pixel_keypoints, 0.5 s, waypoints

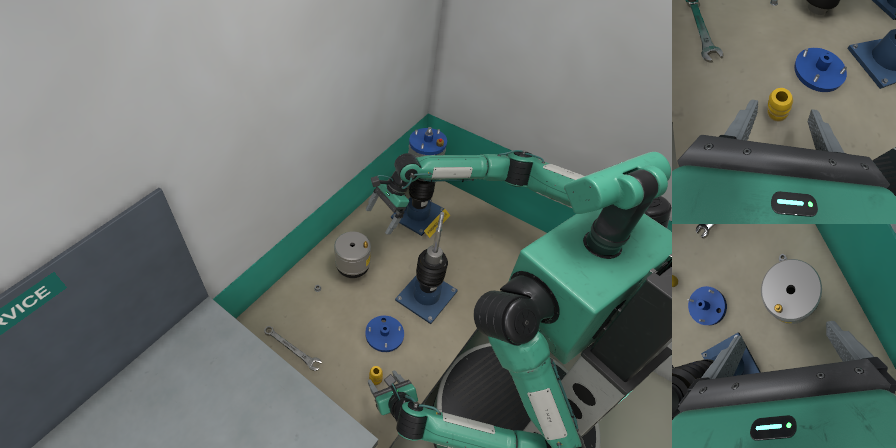R 145 -17 1619, -38 76 53, -50 -65 58, 110. L 140 460 1430, -26 -20 95, 94 -29 20, 68. Base. Camera 2091, -4 -65 -76

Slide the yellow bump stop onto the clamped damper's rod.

L553752535 B500500500
